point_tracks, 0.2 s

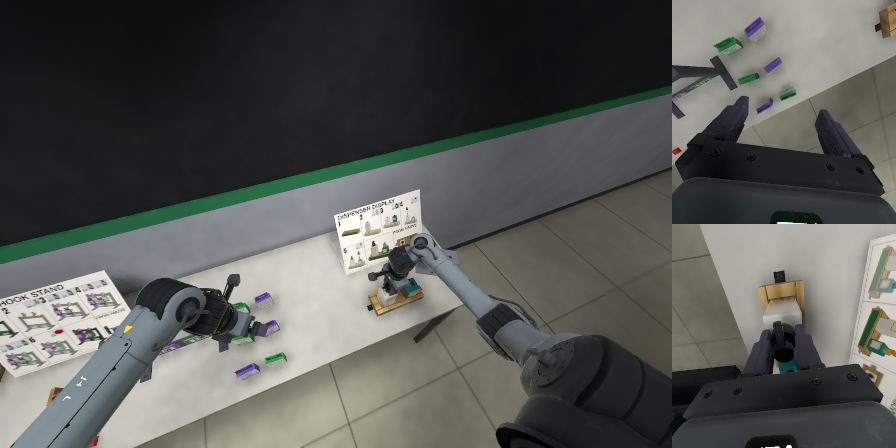R 207 244 928, 0 63 78, -40 -71 57, 32. L -243 273 655, 7 48 88, 96 20 -19, 94. Base. Camera 1028, 0 -63 -78
0: (395.1, 272.0, 0.835)
1: (392.6, 292.7, 0.913)
2: (385.4, 280.9, 0.943)
10: (224.2, 318.2, 0.550)
11: (264.4, 330.1, 0.644)
12: (226.8, 318.3, 0.666)
base: (0.000, 0.000, 0.000)

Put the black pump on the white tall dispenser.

0: (395.1, 272.1, 0.835)
1: (389.7, 289.1, 0.922)
2: (388.2, 284.3, 0.934)
10: (224.1, 318.2, 0.550)
11: (264.3, 330.1, 0.644)
12: (226.8, 318.3, 0.666)
